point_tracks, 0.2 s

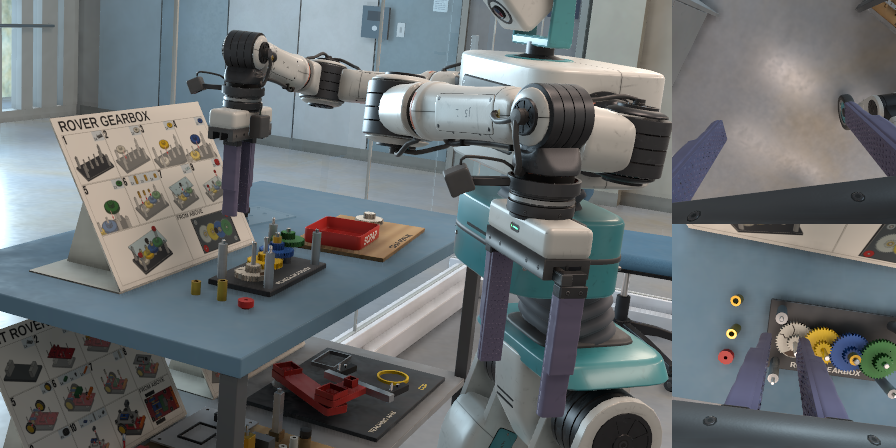R -167 -29 1630, -9 97 23, 41 -17 89, 28. L 182 150 973, -8 97 23, -26 -25 93, 128. Base. Camera 1351, 8 -97 -23
0: (239.4, 134.6, 1.602)
1: (227.4, 208.0, 1.608)
2: (241.9, 203.5, 1.651)
10: (532.8, 257.9, 0.945)
11: (487.5, 346.5, 1.042)
12: (552.6, 404.7, 0.904)
base: (0.000, 0.000, 0.000)

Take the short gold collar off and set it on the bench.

0: (260.6, 132.1, 1.641)
1: (249.6, 203.9, 1.647)
2: (263.2, 199.4, 1.690)
10: (532.7, 257.7, 0.945)
11: (487.4, 346.4, 1.042)
12: (552.6, 404.5, 0.904)
